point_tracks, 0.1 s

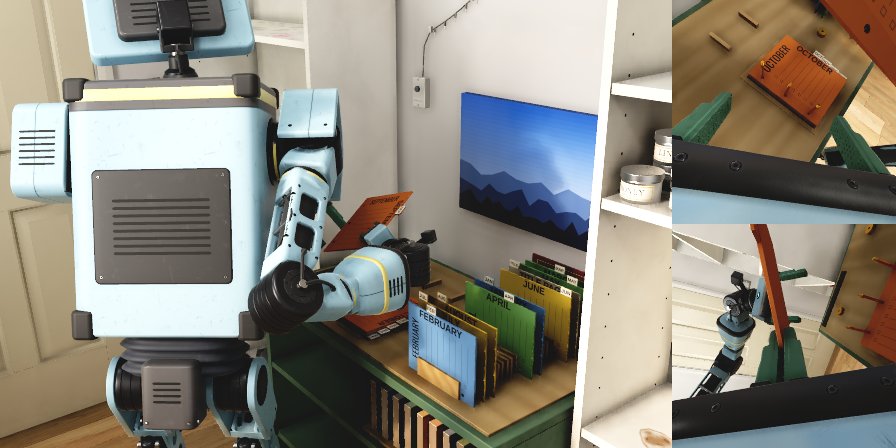R 66 36 1583, -37 -20 91, 53 76 38, 3. L -9 25 1796, 65 75 -9, -48 31 -82, 110. Base. Camera 817, -4 -94 -34
0: (390.6, 252.8, 1.474)
1: (363.2, 235.6, 1.578)
2: (368.8, 243.7, 1.587)
10: (299.2, 196.4, 1.807)
11: (318.0, 242.4, 1.743)
12: (343.8, 225.0, 1.849)
base: (0.000, 0.000, 0.000)

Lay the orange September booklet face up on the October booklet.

0: (377.1, 271.3, 1.480)
1: (356.9, 251.2, 1.589)
2: (360.5, 259.2, 1.595)
10: (299.3, 196.6, 1.807)
11: (318.1, 242.5, 1.743)
12: (343.9, 225.1, 1.849)
